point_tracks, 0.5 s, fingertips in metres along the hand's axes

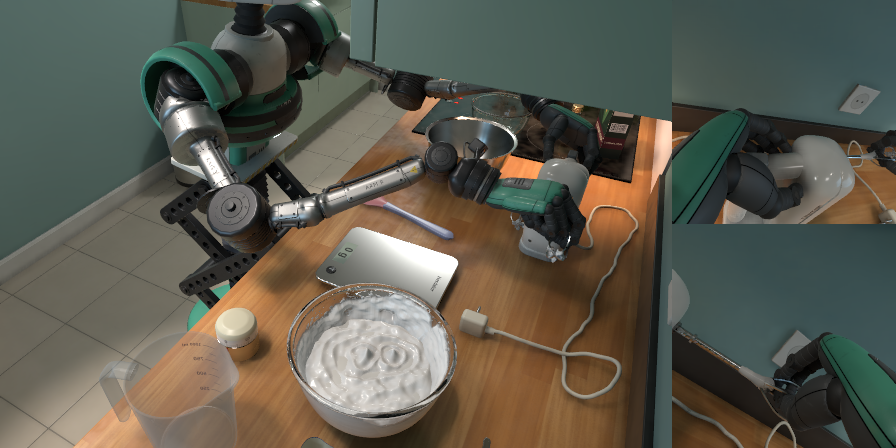R 347 26 768, 54 82 20, 68 -30 -67, 0, tips 15 44 120, 23 50 124, 5 47 119, -11 43 55, -22 42 50. L 417 -103 923, -36 88 -32, -91 -25 33, 34, tips 15 -22 124, 21 -72 126, 4 -71 125, -12 -71 122, -28 -73 109. Base. Camera 632, 0 -80 -61
0: (527.6, 173.9, 0.744)
1: (558.5, 242.0, 0.775)
2: (571.6, 238.4, 0.761)
3 thumb: (0.015, 0.044, 0.120)
4 index: (0.023, 0.050, 0.124)
5 middle: (0.005, 0.047, 0.119)
6 ring: (-0.011, 0.043, 0.055)
7 little: (-0.022, 0.042, 0.050)
10: (578.3, 112.8, 0.962)
11: (549.1, 163.0, 0.932)
12: (580.8, 169.4, 0.914)
13 thumb: (0.015, -0.022, 0.124)
14 index: (0.021, -0.072, 0.126)
15 middle: (0.004, -0.071, 0.125)
16 ring: (-0.012, -0.071, 0.122)
17 little: (-0.028, -0.073, 0.109)
base: (0.000, 0.000, 0.000)

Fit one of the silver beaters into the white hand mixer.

0: (529.1, 169.0, 0.756)
1: (559.7, 236.2, 0.786)
2: (572.5, 232.5, 0.773)
3 thumb: (0.024, 0.073, 0.104)
4 index: (0.015, 0.022, 0.105)
5 middle: (0.004, 0.033, 0.109)
7 little: (-0.021, 0.041, 0.051)
10: (577.0, 115.9, 0.951)
11: (547.5, 166.6, 0.921)
12: (577.9, 173.0, 0.903)
13 thumb: (0.015, -0.025, 0.124)
14 index: (0.022, -0.070, 0.125)
16 ring: (-0.012, -0.068, 0.122)
17 little: (-0.028, -0.070, 0.109)
